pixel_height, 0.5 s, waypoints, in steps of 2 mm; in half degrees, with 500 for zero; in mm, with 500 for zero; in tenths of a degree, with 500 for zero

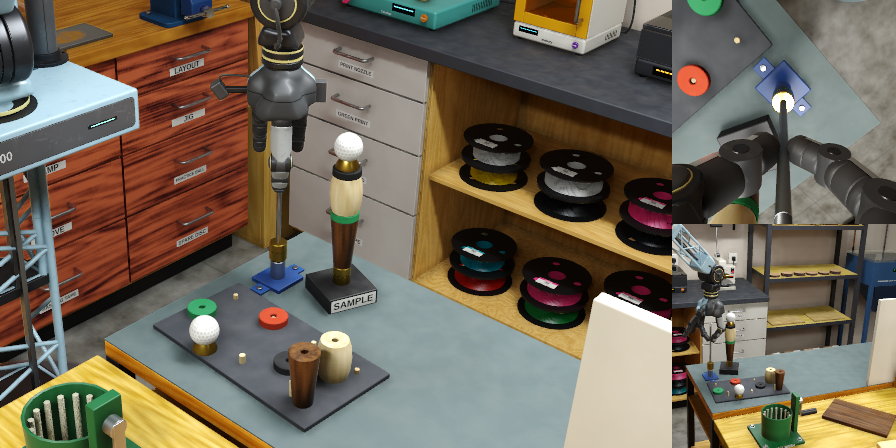R -56 687 1372, -1 100 0, -6 0 100, 2, tips 0 -14 175, 30 105 171, 0 11 178, -30 106 171. Base. Camera 1760, 2 49 87, 100 -4 0

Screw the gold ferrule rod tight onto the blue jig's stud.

R279172537499591500498t500513495i500492504m500479490r500492505 B500500500
